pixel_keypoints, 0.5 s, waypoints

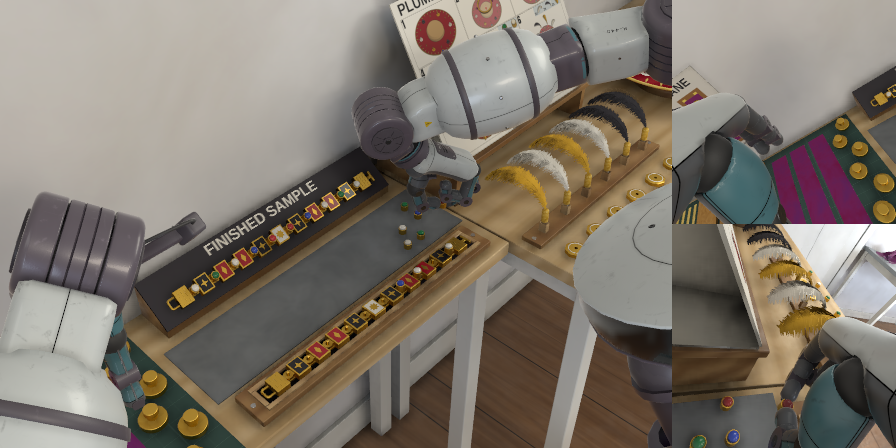R 186 -27 1359, 3 70 72, 98 -15 10, 0, tips 24 42 133, 27 71 135, 8 54 80. L -251 134 808, 5 76 64, 73 42 -55, 119, tips 22 14 152, 30 -130 154, 6 -130 154. Base. Camera 1689, -5 -76 -64

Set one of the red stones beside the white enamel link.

R598424464585511460593502467t501507498i501494497m500502499 L224567500 B500500500
